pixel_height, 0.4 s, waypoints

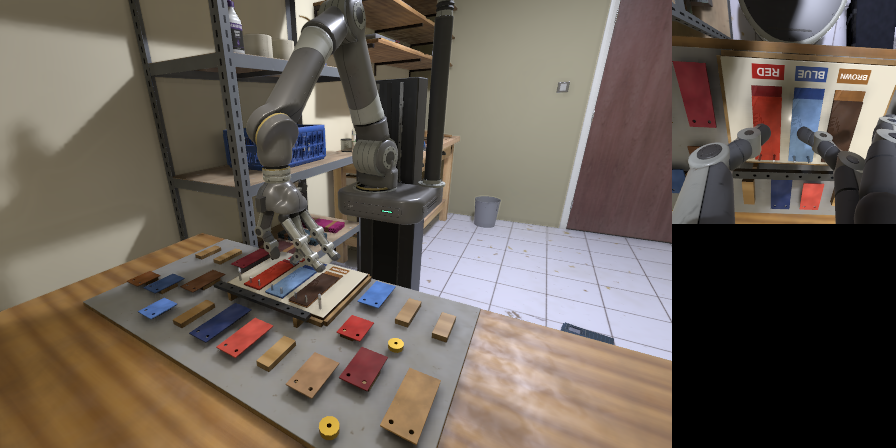R -132 324 679, 0 100 0, 85 0 -53, 35, tips 0 -30 176, 30 122 160, 0 28 178, -30 122 160. Base. Camera 408, -1 35 94, 100 3 0

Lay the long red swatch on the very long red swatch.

R253242074500500500499t500501500i500504496m500500500r500504496 B500500500
